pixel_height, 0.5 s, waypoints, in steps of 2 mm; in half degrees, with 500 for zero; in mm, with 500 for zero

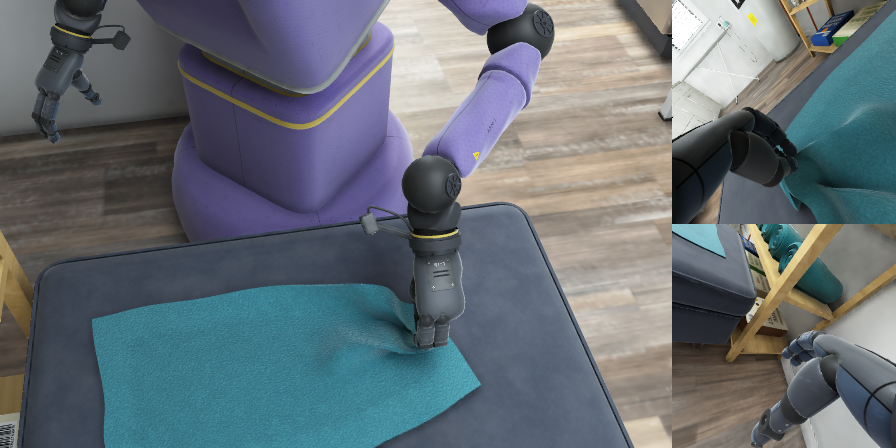R -442 824 922, 0 100 0, -57 0 -82, 83, tips 17 -11 104, 26 92 107, 7 92 107. L 120 827 505, 0 100 -1, -17 1 99, 0, tips 19 -34 104, 26 -47 106, 7 -48 106. Camera 1341, 0 77 64, 100 0 0

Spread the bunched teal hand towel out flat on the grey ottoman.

R072114259500500500500 L421348241499500500501t500487494i500512494m500506497
